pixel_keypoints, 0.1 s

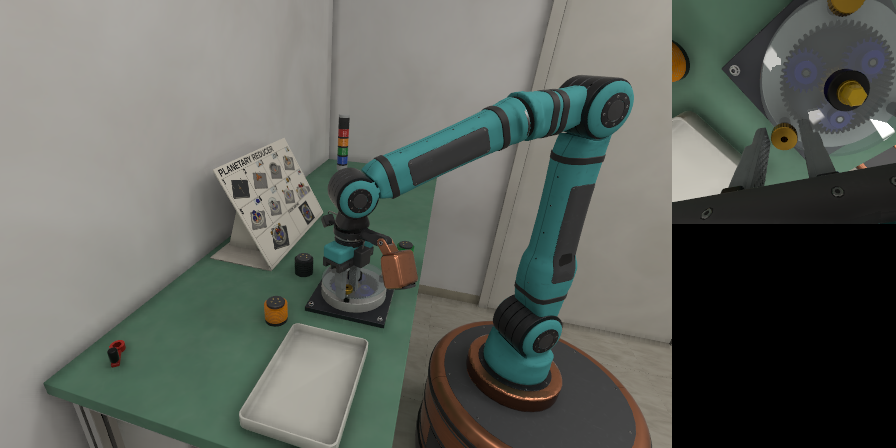R 24 142 801, -4 91 42, 68 -29 68, 32. Camera 537, 4 -90 -42

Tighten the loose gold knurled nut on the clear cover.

R513523500508605493511585507
